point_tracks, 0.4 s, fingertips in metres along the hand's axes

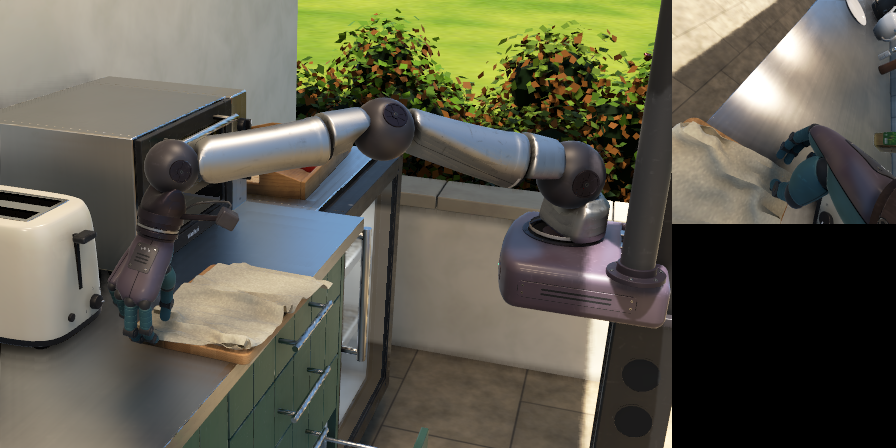R -263 147 1259, -1 74 67, -39 61 -68, 29, tips 15 25 124, 23 69 125, 6 69 126, -10 40 66, -22 39 60. Camera 1535, 3 -94 -35
0: (144.5, 265.2, 1.178)
1: (164.4, 311.5, 1.276)
2: (146.5, 334.7, 1.243)
3 thumb: (0.015, 0.025, 0.124)
4 index: (0.023, 0.069, 0.125)
5 middle: (0.006, 0.069, 0.126)
6 ring: (-0.010, 0.040, 0.066)
7 little: (-0.022, 0.039, 0.060)

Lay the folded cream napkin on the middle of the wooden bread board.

0: (146.1, 269.0, 1.188)
1: (165.1, 317.2, 1.283)
2: (147.1, 339.6, 1.249)
3 thumb: (0.015, 0.025, 0.125)
4 index: (0.023, 0.068, 0.125)
6 ring: (-0.010, 0.040, 0.067)
7 little: (-0.021, 0.039, 0.060)
